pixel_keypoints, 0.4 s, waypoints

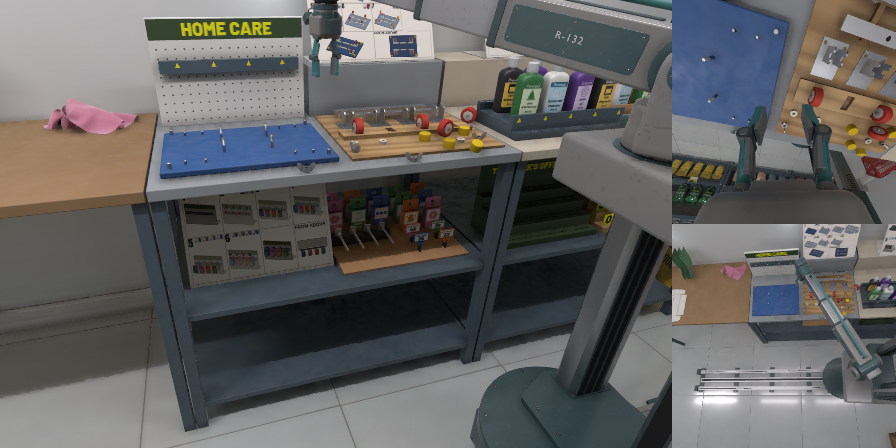R -28 -407 1172, -2 88 48, 83 -25 49, 45. Base. Camera 1202, 1 -87 -49

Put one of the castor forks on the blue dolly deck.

R512226595500293598521291584
